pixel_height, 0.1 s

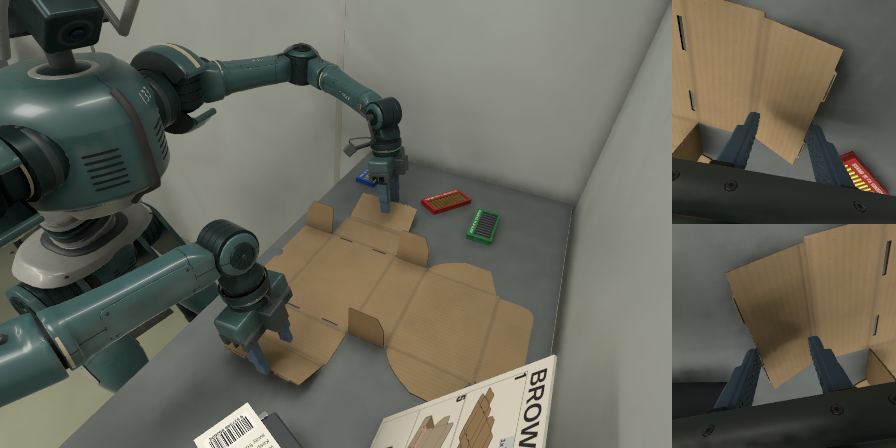R -82 545 392, 22 98 -2, 47 -8 88, 51. L 142 544 808, 15 98 -16, 47 8 88, 51. Base. Camera 596, 2 60 80, 100 -3 0

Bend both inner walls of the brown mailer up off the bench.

R270363028504500498499 L390207028495501502499 B500500500
